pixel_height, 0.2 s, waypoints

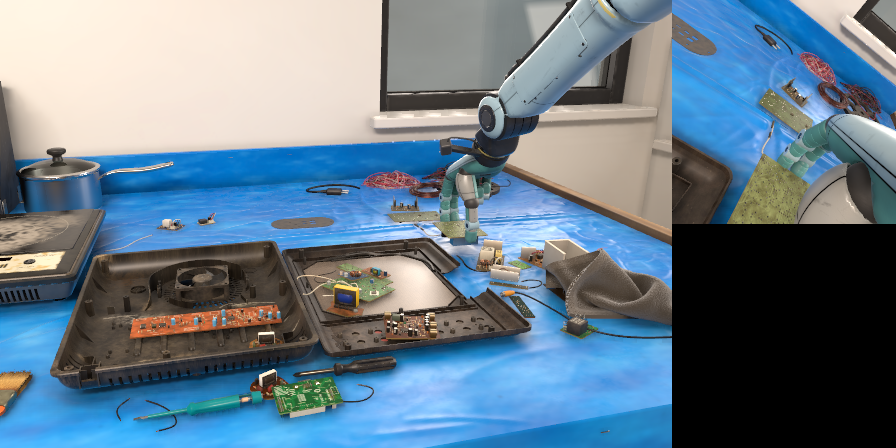R 239 357 1069, 0 100 0, -17 0 98, 87, tips 18 4 148, 28 109 150, 7 109 149, -12 48 71, -25 48 64. Camera 405, 0 32 95, 100 0 0

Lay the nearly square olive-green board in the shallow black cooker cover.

R460214067500500500485t500511500i500495500m500496500r500501497l500500497
